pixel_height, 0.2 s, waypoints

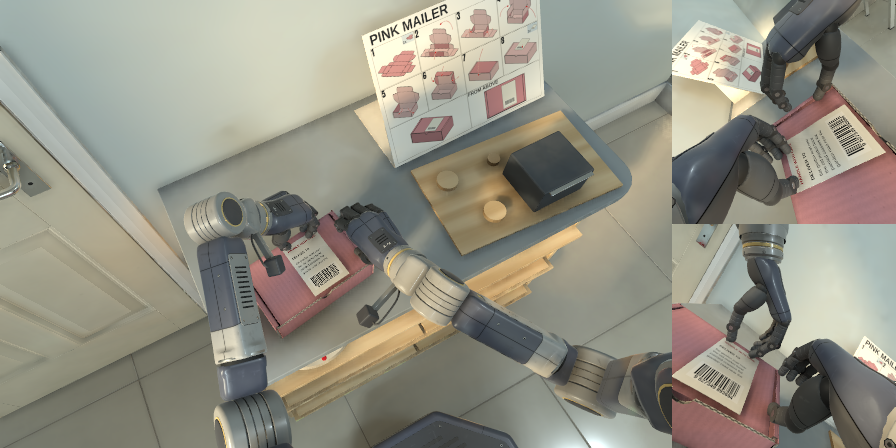R -18 826 392, -30 87 40, -51 -50 70, 38, tips 15 21 124, 20 74 125, 4 74 125, -12 74 121, -27 77 109. L -120 835 401, -3 100 2, -77 -1 -63, 30, tips 14 -25 125, 21 -70 125, 4 -70 125, -13 -70 121, -28 -72 109. Base. Camera 915, -5 89 46, 100 6 0

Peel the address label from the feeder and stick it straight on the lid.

R350239085500500500501t500499500i500500500m500500500r500499500l500501500 L302246074502500502502t500500500i501495501m501500500l500500500 B500500500
